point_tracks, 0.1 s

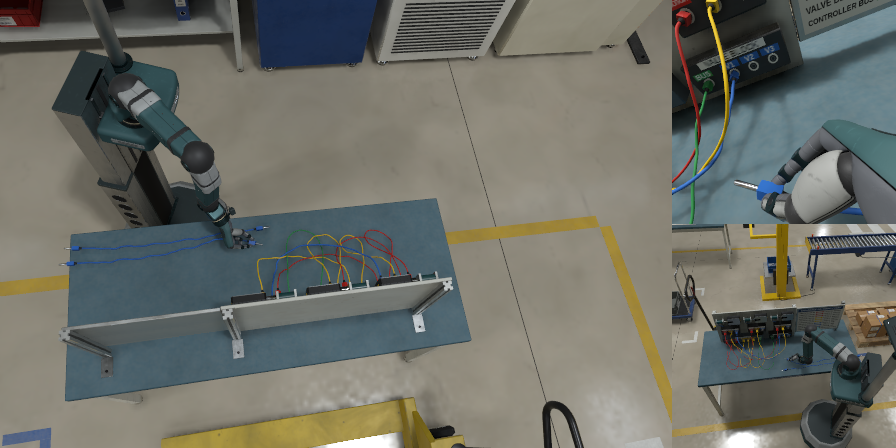R -337 72 1950, 75 21 62, -28 96 1, 2, tips 16 34 124, 16 57 126, 6 45 63. Base. Camera 2802, 11 -37 -92
0: (221.2, 235.6, 1.875)
1: (249.5, 238.7, 1.950)
2: (248.0, 244.2, 1.951)
3: (0.016, 0.034, 0.124)
4: (0.016, 0.057, 0.126)
5: (0.006, 0.045, 0.063)
base: (0.000, 0.000, 0.000)

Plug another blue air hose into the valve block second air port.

0: (218.1, 237.8, 1.877)
1: (247.5, 242.8, 1.941)
2: (245.6, 247.4, 1.945)
3: (0.018, 0.052, 0.118)
4: (0.019, 0.037, 0.118)
5: (0.006, 0.045, 0.062)
